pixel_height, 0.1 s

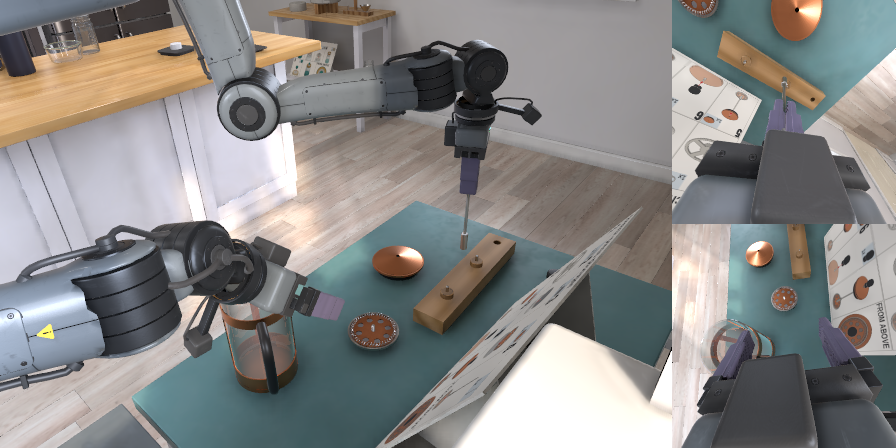R -68 422 507, 43 71 57, 80 0 -60, 94. L 213 427 790, 1 100 1, 33 -1 95, 5. Base. Camera 636, -3 53 85, 100 6 0

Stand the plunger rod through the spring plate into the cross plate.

R301292214500500500500 L444197208499497501495 B500500500
